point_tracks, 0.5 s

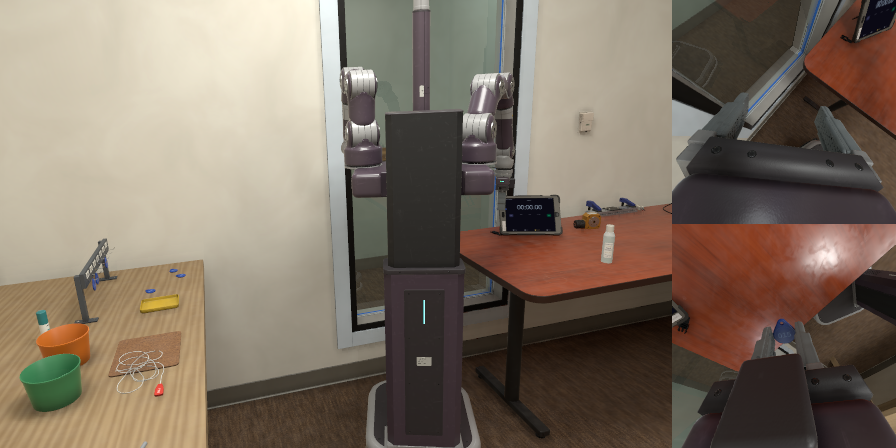R 670 -71 1958, 2 98 22, -35 21 -91, 31. L 173 -185 2050, 51 50 70, 72 20 -66, 94. Base. Camera 710, -5 -96 -27
0: (502.1, 176.0, 1.932)
1: (500.6, 204.5, 1.981)
2: (500.1, 206.7, 1.934)
10: (362.6, 162.8, 1.965)
11: (386.4, 181.3, 2.012)
12: (365.5, 177.6, 2.087)
base: (0.000, 0.000, 0.000)

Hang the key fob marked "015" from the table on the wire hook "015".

0: (496.4, 172.6, 1.939)
1: (493.0, 201.0, 1.989)
2: (496.7, 203.1, 1.943)
